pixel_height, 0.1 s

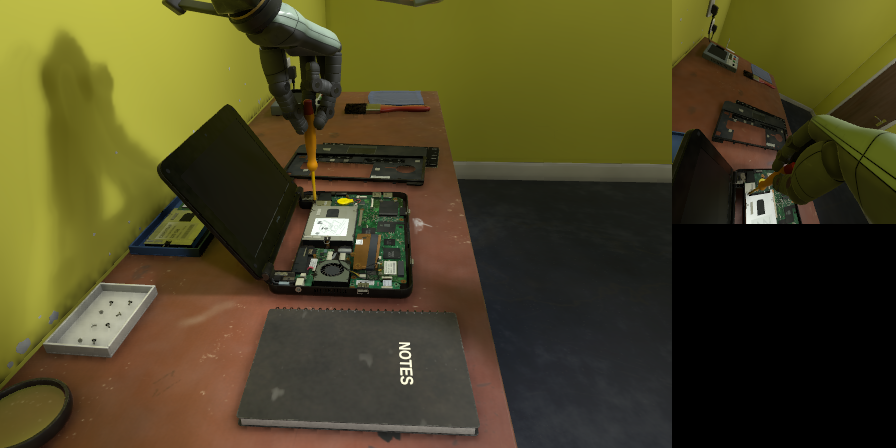R -50 199 670, 8 100 3, 65 -8 76, 3, tips 19 45 148, 31 65 149, 7 68 149, -14 52 67. Camera 359, -2 49 87, 100 4 0

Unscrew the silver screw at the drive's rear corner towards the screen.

R306119158500490500497t500515495i498491496m500490496r500500500
